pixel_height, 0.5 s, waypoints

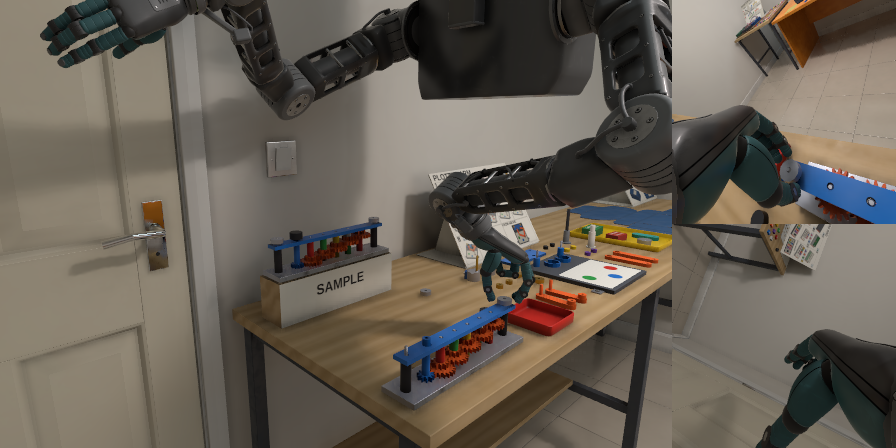R -322 -84 663, -87 44 21, -16 15 -97, 96, tips 15 -12 123, 21 106 124, 4 106 125, -13 107 122. L 324 355 862, 0 100 1, -100 0 5, 34, tips 15 -22 124, 23 -71 125, 6 -71 125, -10 -40 66. Base. Camera 451, 0 23 97, 100 2 0

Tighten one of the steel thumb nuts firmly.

R094053534 L503295094500434500501t500500500i500501500r500500500 B500500500
